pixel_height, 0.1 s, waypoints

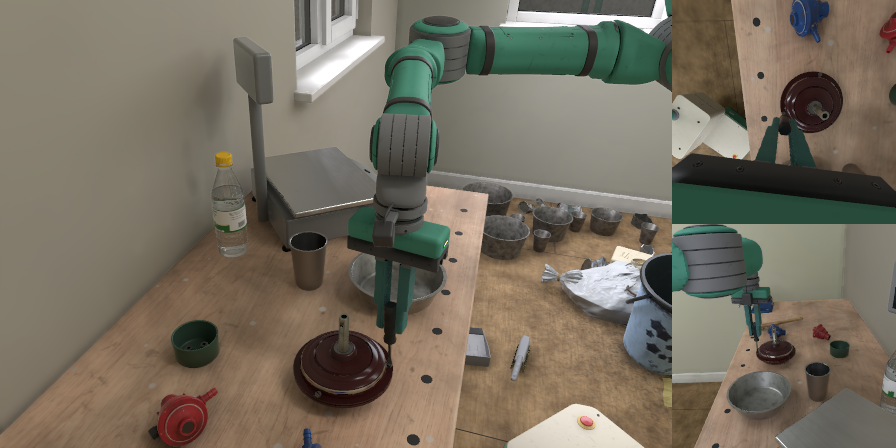R 86 509 602, 0 100 -1, -88 1 47, 17. Camera 637, 0 50 87, 100 -1 0

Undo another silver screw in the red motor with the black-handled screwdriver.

R392320126501450500491
